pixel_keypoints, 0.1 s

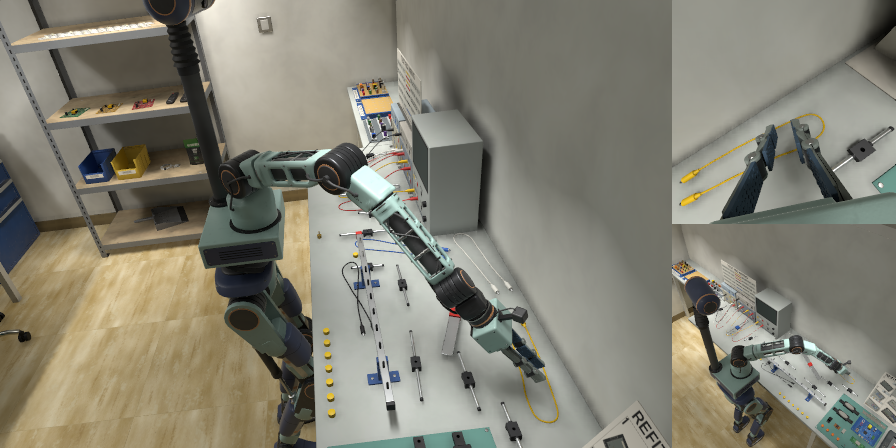R 448 323 1087, 70 67 23, -28 56 -78, 26. Base. Camera 994, -10 -83 -55

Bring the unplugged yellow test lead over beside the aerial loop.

R663663500696700500697724500 B502475499
